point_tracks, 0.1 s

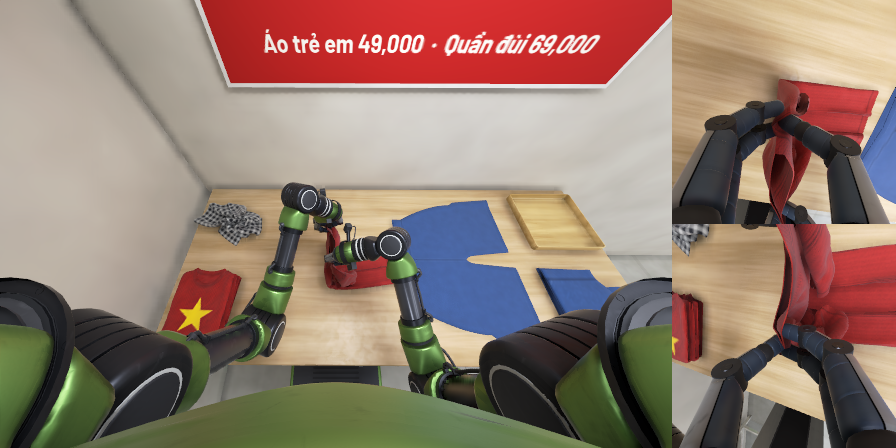R -2 114 715, -34 30 89, 93 -2 36, 0, tips 0 -6 145, 12 5 147, -12 3 147. L -28 10 789, -2 39 92, 99 -12 7, 0, tips 0 3 140, 12 -9 145, -12 -6 144. Base. Head 0 57. Camera 1678, 0 -54 -84
0: (349.4, 251.6, 0.608)
1: (331.4, 258.9, 0.711)
2: (337.2, 258.4, 0.719)
3: (0.000, -0.006, 0.145)
4: (0.012, 0.005, 0.147)
5: (-0.012, 0.003, 0.147)
10: (326.7, 211.0, 0.678)
11: (329.9, 225.5, 0.790)
12: (324.3, 226.1, 0.788)
13: (0.000, 0.003, 0.140)
14: (0.012, -0.009, 0.145)
15: (-0.012, -0.006, 0.144)
base: (0.000, 0.000, 0.000)
head: (0.000, 1.001)

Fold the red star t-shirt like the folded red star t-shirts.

0: (345.4, 252.9, 0.611)
1: (328.4, 260.1, 0.714)
2: (334.2, 259.6, 0.721)
3: (0.000, 0.026, 0.124)
4: (0.012, -0.022, 0.132)
5: (-0.012, -0.022, 0.132)
10: (323.9, 211.8, 0.682)
11: (327.8, 226.4, 0.793)
12: (322.2, 227.1, 0.792)
13: (0.000, -0.015, 0.130)
14: (0.012, 0.012, 0.134)
15: (-0.012, 0.011, 0.135)
